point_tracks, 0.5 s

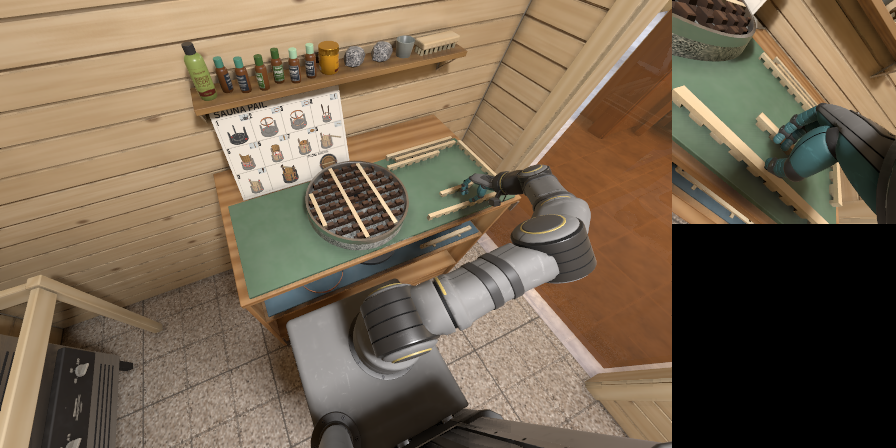R 431 -92 834, -3 50 86, -39 -80 45, 20, tips 13 23 104, 19 55 105, 5 55 105. Base. Head -22 56. Camera 721, 0 -55 -83
0: (487.6, 169.5, 0.730)
1: (471.3, 199.2, 0.825)
2: (463.7, 190.1, 0.843)
3: (0.013, 0.023, 0.104)
4: (0.019, 0.055, 0.105)
5: (0.005, 0.055, 0.105)
base: (0.000, 0.000, 0.000)
head: (-0.383, 0.983)

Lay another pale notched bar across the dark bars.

0: (486.9, 173.2, 0.744)
1: (471.2, 202.1, 0.838)
2: (464.1, 193.0, 0.856)
3: (0.013, 0.023, 0.105)
